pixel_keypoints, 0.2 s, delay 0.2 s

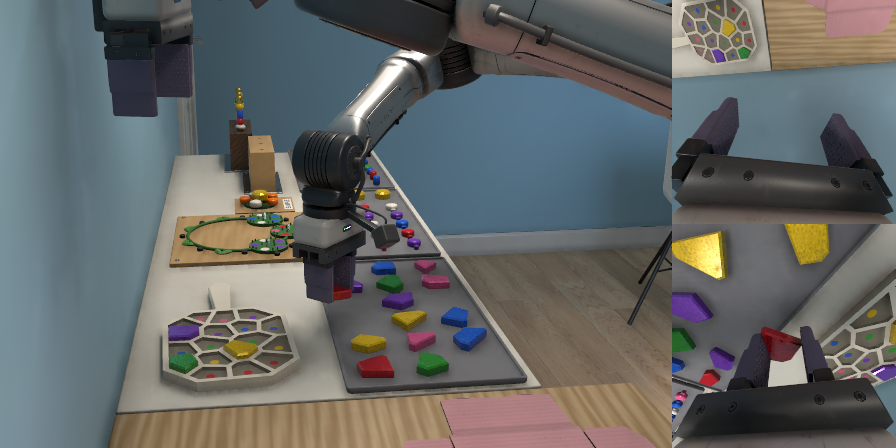R -8 83 1173, 1 95 30, -57 25 -78, 37. L -170 -122 821, 0 95 31, -14 30 -94, 94. Base. Camera 1345, 0 -95 -31

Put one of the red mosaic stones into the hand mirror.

R434503402450632403421651408 L310121499 B500500500
